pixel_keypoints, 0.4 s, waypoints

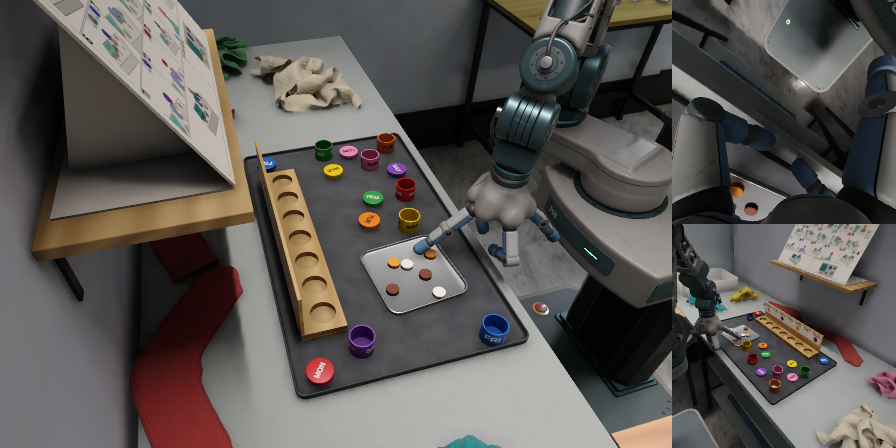R 268 43 890, -2 73 68, 14 68 -72, 32, tips 0 -26 127, 124 0 138, 0 25 127, -124 0 138. Base. Camera 650, -1 -73 -69

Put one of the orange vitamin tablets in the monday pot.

R677481465657539472661575466t500500500i500500500m500500500r500500500
